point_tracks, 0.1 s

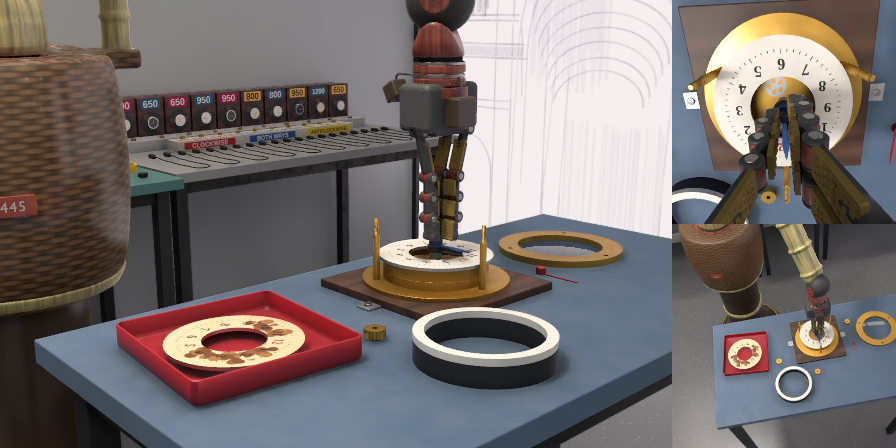R 128 1 1066, 1 97 23, 77 -16 62, 7. Camera 334, -1 -97 -23
0: (437.4, 129.5, 1.038)
1: (428.5, 225.7, 1.058)
2: (443.4, 222.2, 1.075)

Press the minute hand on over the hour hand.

0: (437.9, 129.2, 1.038)
1: (425.0, 226.5, 1.053)
2: (448.5, 220.9, 1.079)
